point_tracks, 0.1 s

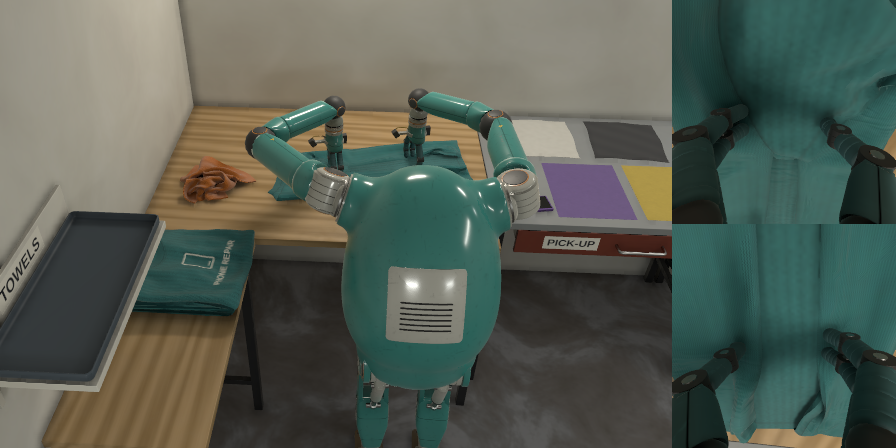R 265 -213 2250, 0 77 63, -20 -62 76, 85, tips 0 -52 146, 12 51 147, -12 51 147. L -8 -182 2207, -1 77 64, -20 -63 75, 80, tips 0 50 146, 12 -47 147, -12 -48 146. Base. Camera 2074, 0 -78 -63
0: (415.6, 129.9, 2.175)
1: (417.5, 169.0, 2.210)
2: (408.4, 152.0, 2.290)
3: (0.000, -0.052, 0.146)
4: (0.012, 0.051, 0.147)
5: (-0.012, 0.051, 0.147)
10: (332.9, 137.7, 2.131)
11: (329.7, 160.1, 2.245)
12: (335.7, 176.9, 2.170)
13: (0.000, 0.050, 0.146)
14: (0.012, -0.047, 0.147)
15: (-0.012, -0.048, 0.146)
base: (0.000, 0.000, 0.000)

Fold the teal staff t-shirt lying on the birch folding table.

0: (414.7, 129.5, 2.180)
1: (417.7, 168.5, 2.215)
2: (406.8, 152.0, 2.295)
4: (0.012, 0.052, 0.147)
10: (333.5, 140.4, 2.123)
11: (329.3, 162.8, 2.237)
12: (337.2, 179.8, 2.162)
13: (0.000, 0.049, 0.146)
14: (0.012, -0.050, 0.147)
15: (-0.012, -0.049, 0.146)
